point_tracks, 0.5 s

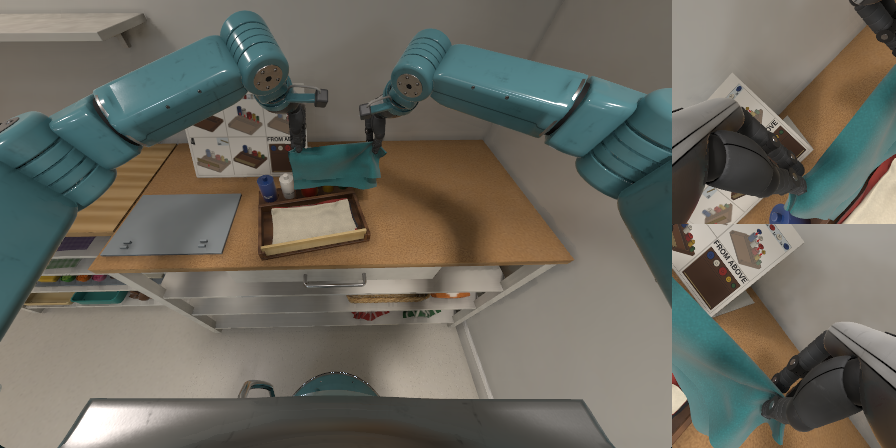R 93 -191 547, 5 60 80, -25 -77 59, 0, tips 16 37 125, 23 50 125, 3 45 125. L -84 -185 513, 0 61 79, -5 79 -61, 0, tips 16 -38 126, 22 -50 126, 3 -45 125. Base. Head 0 52. Camera 1358, 0 -62 -79
0: (378.7, 92.3, 0.451)
1: (374.7, 147.0, 0.541)
2: (371.8, 142.4, 0.553)
3: (0.016, 0.037, 0.125)
4: (0.023, 0.050, 0.125)
5: (0.003, 0.045, 0.125)
10: (289.4, 84.8, 0.417)
11: (297.5, 144.8, 0.507)
12: (298.8, 139.8, 0.519)
13: (0.016, -0.038, 0.126)
14: (0.022, -0.050, 0.126)
15: (0.003, -0.045, 0.125)
base: (0.000, 0.000, 0.000)
head: (0.002, 0.907)

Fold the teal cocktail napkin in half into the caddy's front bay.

0: (358.5, 113.6, 0.437)
1: (362.1, 164.8, 0.528)
2: (358.8, 159.8, 0.540)
3: (0.018, 0.064, 0.114)
4: (0.019, 0.032, 0.117)
5: (0.005, 0.038, 0.121)
10: (269.2, 108.6, 0.401)
11: (281.5, 166.5, 0.490)
12: (282.8, 160.8, 0.502)
13: (0.018, -0.070, 0.113)
14: (0.019, -0.030, 0.116)
15: (0.005, -0.038, 0.120)
head: (0.000, 0.907)
